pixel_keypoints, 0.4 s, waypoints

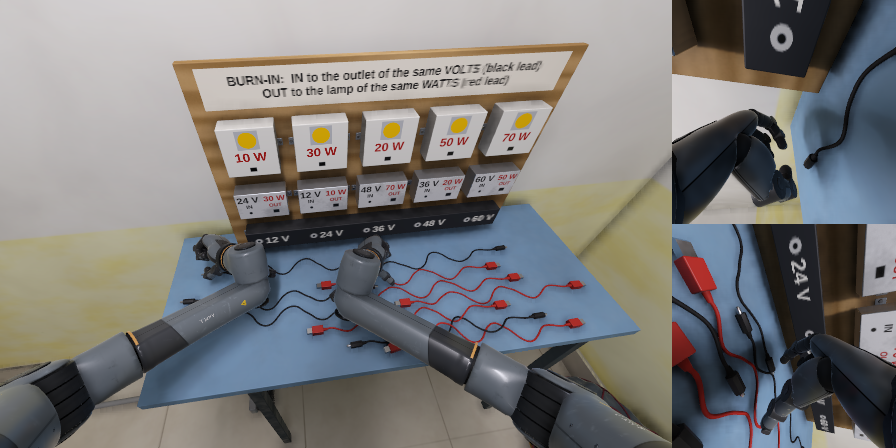R 125 106 772, 60 43 67, -21 -72 66, 53, tips 17 -1 124, 28 92 125, 6 44 75, -13 40 67. L -339 105 768, -70 56 45, 32 81 -50, 12, tips 17 -26 108, 26 -66 109, 6 -44 75, -13 -40 67. Base. Camera 671, 0 -70 -72

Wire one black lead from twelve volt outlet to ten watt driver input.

R517525519547568515543536505t499493500i498481484m500500500r500500500 L394522500369569498368549503t500500500i500499500m500500501r500500500
